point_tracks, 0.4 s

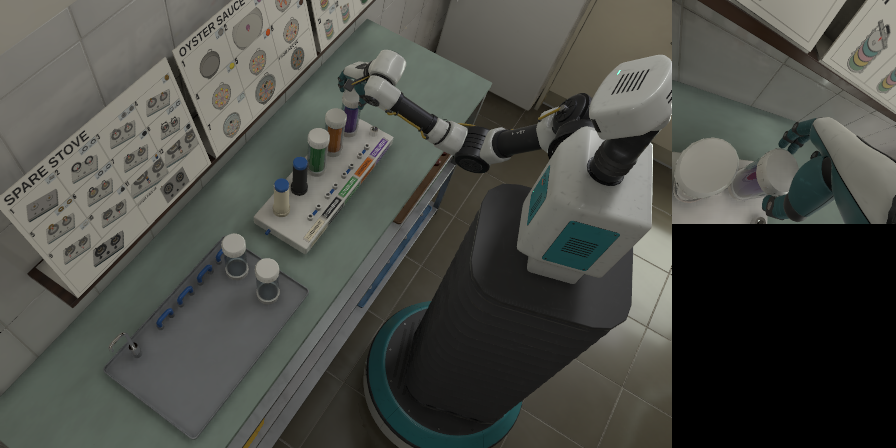R 47 -357 1723, -7 50 86, -54 -74 39, 63, tips 15 8 124, 24 86 125, 6 86 126, -10 41 66, -21 39 60. Base. Camera 1485, 8 -51 -86
0: (356.0, 64.0, 1.620)
1: (360.1, 105.2, 1.706)
2: (343.6, 85.5, 1.739)
3: (0.015, 0.008, 0.124)
4: (0.024, 0.086, 0.125)
5: (0.006, 0.086, 0.126)
6: (-0.010, 0.041, 0.066)
7: (-0.021, 0.039, 0.060)
base: (0.000, 0.000, 0.000)

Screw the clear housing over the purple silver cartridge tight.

0: (356.2, 63.9, 1.620)
1: (366.7, 97.5, 1.723)
2: (337.2, 92.8, 1.724)
4: (0.024, 0.087, 0.125)
5: (0.006, 0.087, 0.126)
6: (-0.010, 0.041, 0.065)
